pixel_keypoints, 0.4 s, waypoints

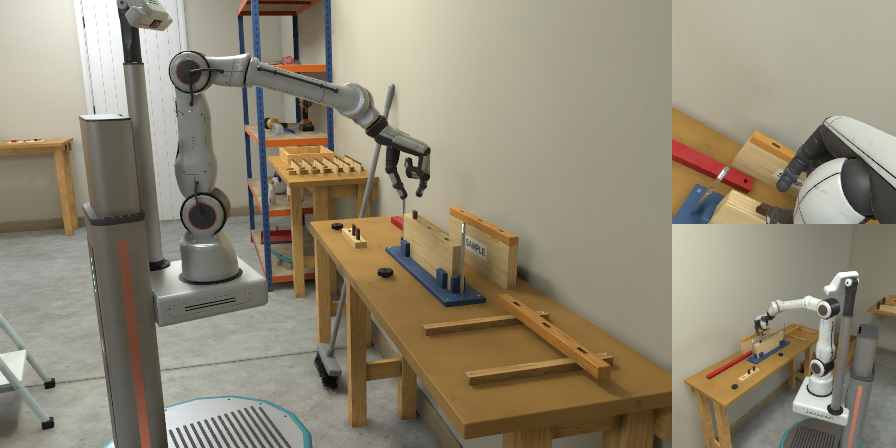R 205 -89 1591, 11 96 26, 99 -13 6, 9, tips 20 45 176, 22 89 178, 9 63 94, -14 60 83, -31 57 75. Base. Camera 511, -2 -97 -25

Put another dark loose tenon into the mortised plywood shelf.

R546376528542441526555438527t501494501i500504500m499499509r500498508l502499505 B500500500
